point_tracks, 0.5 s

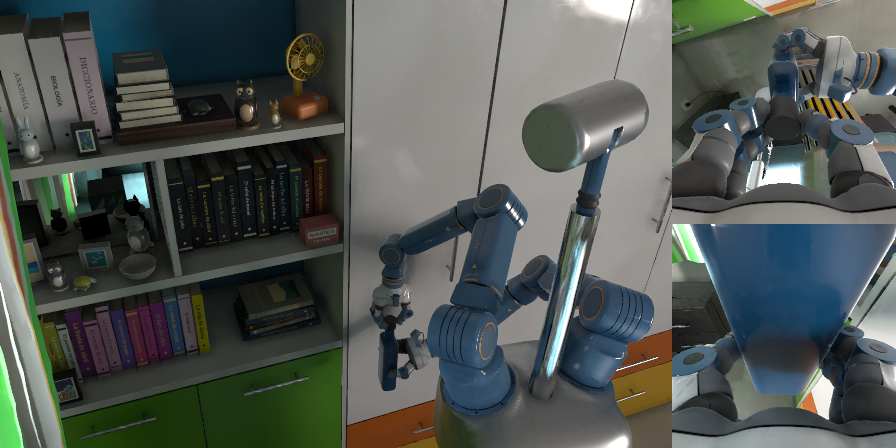R 160 401 1799, -95 31 -1, -18 -52 83, 67, tips 0 -46 116, 15 43 117, -16 43 117. L 153 263 1710, 0 90 44, 98 -8 16, 23, tips 0 24 116, 16 -22 117, -15 -21 117. Camera 1315, 0 -85 -53
0: (428.5, 347.2, 1.801)
1: (393.5, 370.9, 1.763)
2: (385.8, 349.9, 1.835)
3: (0.000, -0.046, 0.116)
4: (0.015, 0.043, 0.117)
5: (-0.016, 0.043, 0.117)
10: (392.0, 280.9, 1.657)
11: (397.6, 317.0, 1.714)
12: (382.5, 318.6, 1.707)
13: (0.000, 0.024, 0.116)
14: (0.016, -0.022, 0.117)
15: (-0.015, -0.021, 0.117)

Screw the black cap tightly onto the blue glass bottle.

0: (428.7, 347.1, 1.801)
1: (393.0, 368.9, 1.769)
2: (386.6, 351.4, 1.829)
3: (0.000, -0.020, 0.109)
4: (0.016, 0.022, 0.112)
5: (-0.015, 0.022, 0.112)
10: (391.4, 280.8, 1.666)
11: (394.9, 318.6, 1.714)
12: (385.2, 319.6, 1.710)
13: (0.000, 0.020, 0.114)
14: (0.014, -0.017, 0.115)
15: (-0.014, -0.018, 0.116)
